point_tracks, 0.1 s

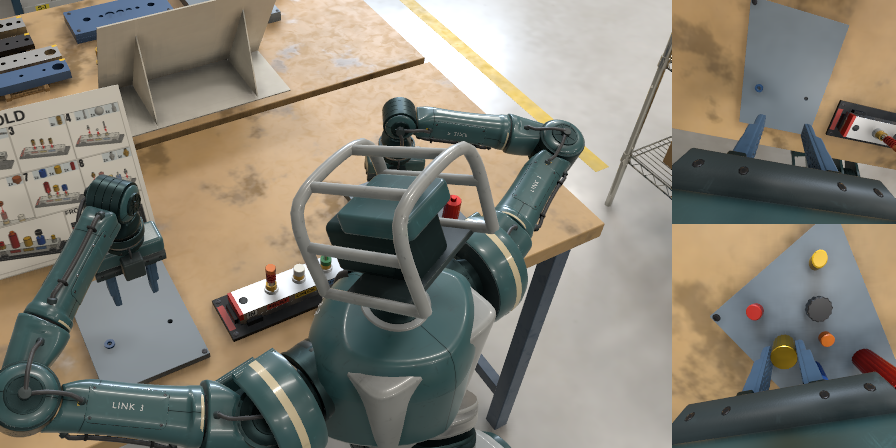R 111 -50 1581, -3 70 72, 99 -6 9, 32. L -328 108 1266, -3 69 72, 88 -33 36, 50. Base. Camera 1138, 3 -70 -72
0: (394.5, 153.7, 1.495)
1: (377.1, 199.2, 1.579)
2: (402.2, 197.8, 1.584)
10: (122.2, 239.6, 1.180)
11: (154.8, 281.8, 1.279)
12: (113.1, 297.2, 1.254)
base: (0.000, 0.000, 0.000)

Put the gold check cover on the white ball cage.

0: (394.6, 151.9, 1.491)
1: (384.9, 197.1, 1.577)
2: (394.6, 196.6, 1.578)
10: (122.3, 239.5, 1.180)
11: (155.0, 281.7, 1.279)
12: (113.2, 297.1, 1.254)
